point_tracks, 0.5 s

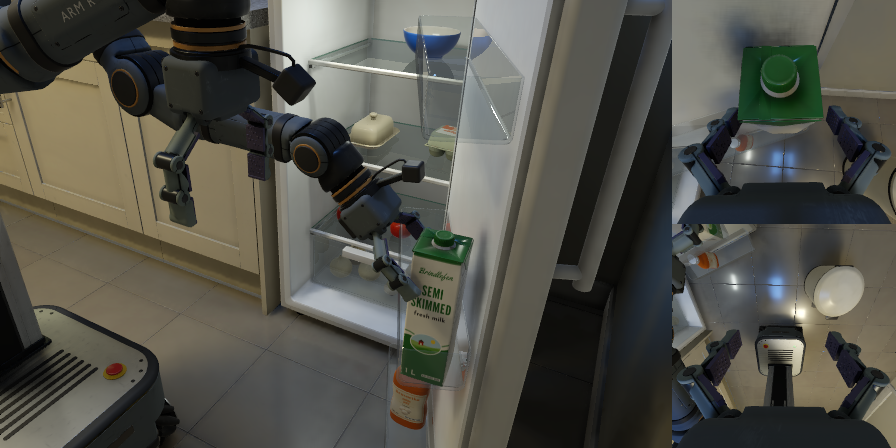R -113 -25 530, -2 87 49, -48 43 -77, 106. L 126 70 727, 64 76 10, -40 45 -80, 106. Camera 1084, 2 -87 -49
0: (212.8, 79.3, 0.471)
1: (260.4, 175.9, 0.579)
2: (180.3, 224.6, 0.482)
10: (370.7, 207.7, 0.715)
11: (412.9, 298.6, 0.677)
12: (436.7, 251.0, 0.778)

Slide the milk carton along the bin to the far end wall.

0: (212.5, 79.3, 0.471)
1: (260.4, 175.9, 0.579)
2: (180.2, 224.7, 0.482)
10: (328.9, 165.6, 0.711)
11: (369.1, 254.7, 0.673)
12: (398.6, 212.5, 0.774)
